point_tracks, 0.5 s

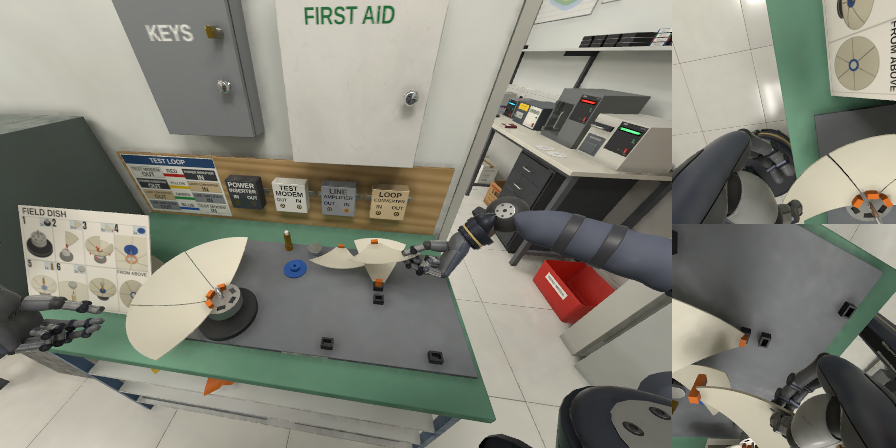R 178 81 560, -93 1 38, 11 96 24, 0, tips 15 39 124, 23 52 125, 6 51 125, -10 43 56, -22 42 51. L -484 186 446, 81 22 54, 45 -83 -34, 26, tips 15 -26 125, 23 -68 126, 7 -67 125, -10 -40 66, -21 -39 60. Base. Camera 1469, 0 -79 -61
0: (461.0, 257.6, 0.515)
1: (406.2, 251.8, 0.557)
2: (406.5, 259.2, 0.562)
3: (0.015, 0.039, 0.124)
4: (0.023, 0.052, 0.125)
5: (0.006, 0.051, 0.125)
6: (-0.010, 0.043, 0.056)
7: (-0.022, 0.042, 0.051)
10: (-6.4, 316.9, 0.381)
11: (93.1, 308.3, 0.438)
12: (91.3, 324.2, 0.454)
13: (0.015, -0.026, 0.125)
14: (0.023, -0.068, 0.126)
15: (0.007, -0.067, 0.125)
16: (-0.010, -0.040, 0.066)
17: (-0.021, -0.039, 0.060)
base: (0.000, 0.000, 0.000)

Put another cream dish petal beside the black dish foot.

0: (415.1, 272.2, 0.497)
1: (361.3, 268.2, 0.531)
2: (362.3, 275.8, 0.536)
3: (0.017, 0.057, 0.116)
4: (0.021, 0.043, 0.121)
5: (0.006, 0.043, 0.121)
7: (-0.021, 0.042, 0.051)
10: (-6.3, 316.9, 0.381)
11: (93.2, 308.2, 0.438)
12: (91.3, 324.2, 0.454)
14: (0.023, -0.067, 0.126)
15: (0.006, -0.068, 0.125)
16: (-0.010, -0.041, 0.066)
17: (-0.021, -0.039, 0.059)
